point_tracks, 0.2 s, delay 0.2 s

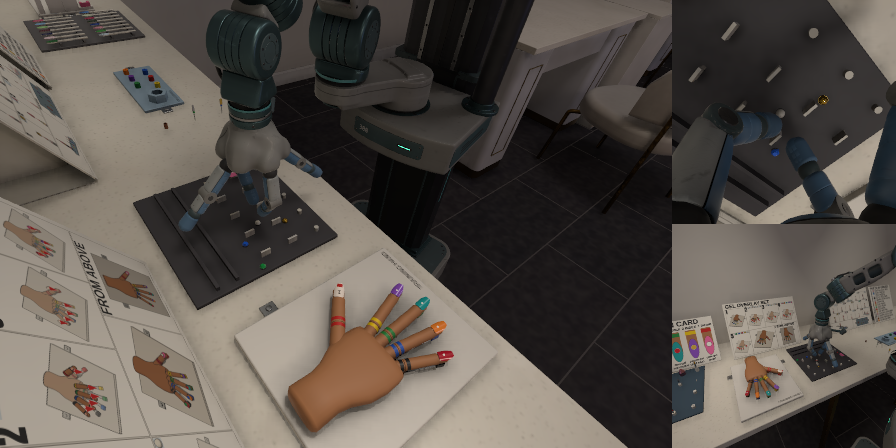R -135 -38 655, -8 70 70, 62 59 -52, 13, tips 0 -16 157, 124 0 138, 0 16 157, -124 0 138. Base. Camera 510, 9 -71 -70
0: (252.0, 141.5, 0.571)
1: (252.1, 195.8, 0.664)
2: (261.9, 206.5, 0.647)
3: (0.000, -0.016, 0.157)
4: (0.124, 0.000, 0.138)
5: (0.000, 0.016, 0.157)
6: (-0.124, 0.000, 0.138)
base: (0.000, 0.000, 0.000)

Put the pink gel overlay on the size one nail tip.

0: (245.2, 128.4, 0.584)
1: (248.8, 182.3, 0.680)
2: (252.9, 194.6, 0.658)
3: (0.000, -0.016, 0.158)
5: (0.000, 0.016, 0.158)
